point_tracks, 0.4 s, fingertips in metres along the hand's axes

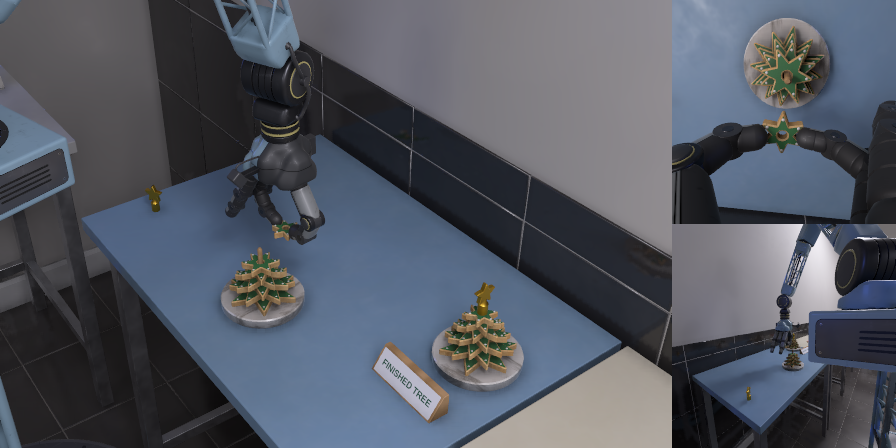R -83 8 1474, 1 82 57, -67 -42 62, 28, tips 0 -29 158, 30 106 171, 0 23 160, -30 104 172. Camera 971, -1 -82 -57
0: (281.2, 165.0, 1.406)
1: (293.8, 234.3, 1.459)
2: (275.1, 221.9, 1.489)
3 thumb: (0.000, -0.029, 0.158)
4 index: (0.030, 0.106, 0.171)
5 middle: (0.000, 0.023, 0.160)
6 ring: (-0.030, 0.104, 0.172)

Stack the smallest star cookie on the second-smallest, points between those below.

0: (255.7, 171.7, 1.375)
1: (264.8, 240.6, 1.433)
2: (253.9, 230.8, 1.455)
3 thumb: (0.000, -0.025, 0.156)
4 index: (0.030, 0.111, 0.168)
5 middle: (0.000, 0.017, 0.158)
6 ring: (-0.030, 0.100, 0.174)
